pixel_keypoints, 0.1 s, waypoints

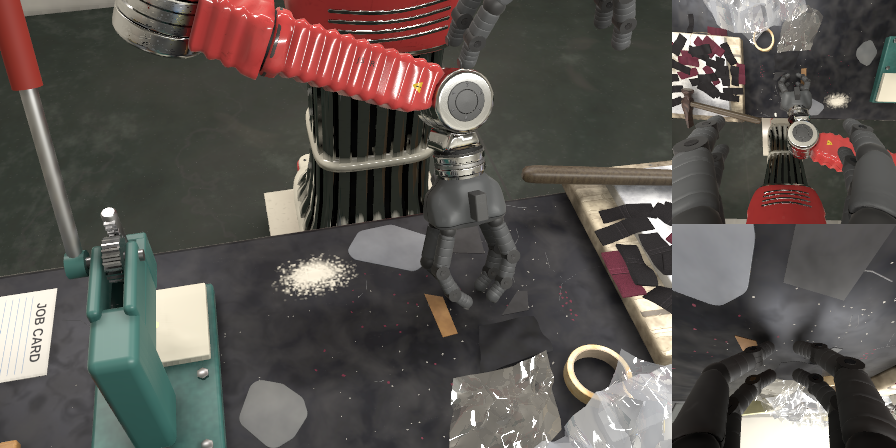R 170 81 801, 16 95 28, 96 -21 17, 20, tips 18 -18 146, 18 18 146, -18 17 147, -18 -17 147. L 188 -176 598, 1 66 75, -98 15 -11, 126, tips 18 74 147, 18 -74 147, -18 -74 147, -18 74 147. Camera 682, -1 -66 -75

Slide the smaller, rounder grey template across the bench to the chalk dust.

R599468495593612493626599494t500499500i500501500m500500500r500500500 L734088501
